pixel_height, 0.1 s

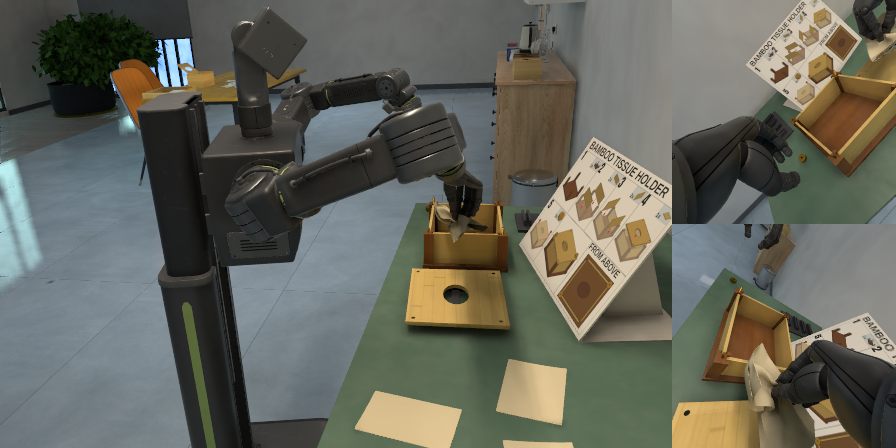R 228 435 1113, -1 100 -1, 69 2 72, 0, tips 13 34 106, 16 44 106, 4 41 106, -11 38 102, -24 40 92. L 218 387 1422, 0 100 -1, -93 0 36, 20, tips 12 -23 104, 18 -55 106, 3 -56 106, -11 -56 102, -23 -58 92. Base. Camera 592, -2 37 93, 100 6 0

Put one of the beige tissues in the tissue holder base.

R464201156501522498500t502525489i501484494m500494497r500500500l500501500 Lt500500501i500500500m500500500l500500500 B500500500
